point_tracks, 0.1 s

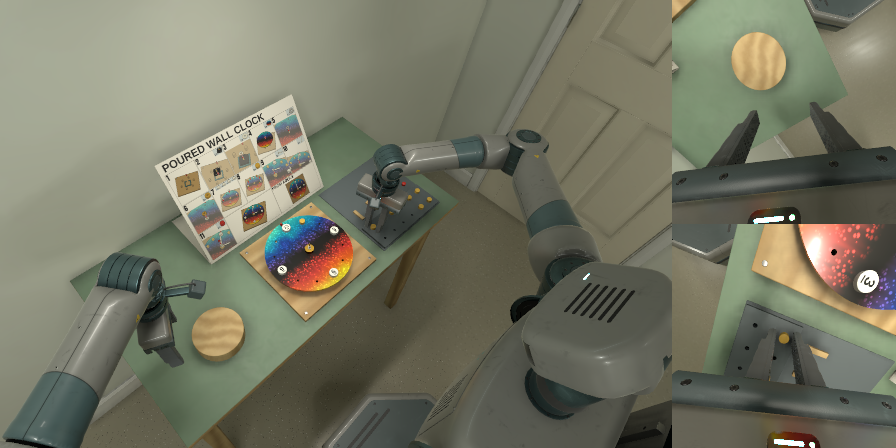R 111 3 1201, -8 58 81, -86 -45 24, 25. L -326 231 820, -8 58 81, 36 78 -52, 80. Base. Camera 980, 8 -58 -81
0: (379.7, 198.1, 1.104)
1: (379.7, 227.6, 1.195)
2: (366.0, 220.6, 1.206)
10: (155.2, 314.8, 0.723)
11: (175.6, 362.7, 0.794)
12: (168.1, 316.4, 0.846)
base: (0.000, 0.000, 0.000)

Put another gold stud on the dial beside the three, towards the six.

0: (379.7, 198.1, 1.104)
1: (379.6, 227.6, 1.195)
2: (365.9, 220.5, 1.206)
10: (155.1, 314.9, 0.722)
11: (175.6, 362.8, 0.794)
12: (168.1, 316.4, 0.846)
